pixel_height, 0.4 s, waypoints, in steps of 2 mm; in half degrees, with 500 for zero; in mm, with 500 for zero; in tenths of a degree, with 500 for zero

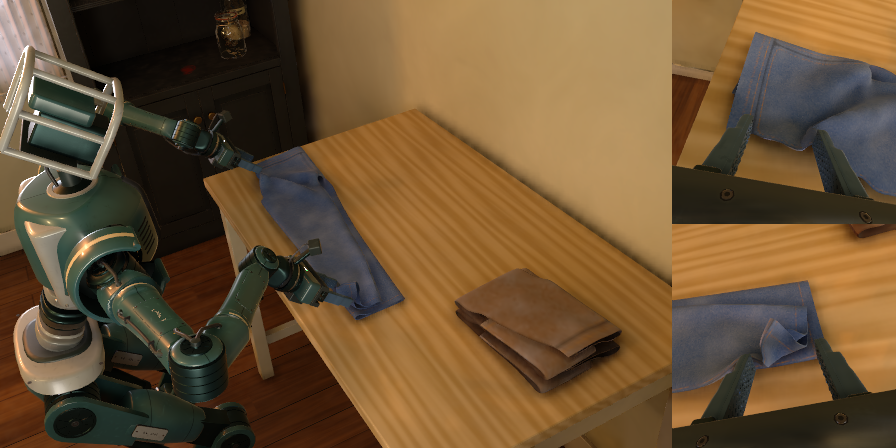R -96 982 1127, 66 67 33, 45 -1 -89, 60. L -328 976 1675, 67 67 32, 42 1 -91, 60. Base. Camera 1834, -6 58 81, 99 10 0

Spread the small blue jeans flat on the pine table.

R317289439486500528500 L233159443486499528500 B500500500
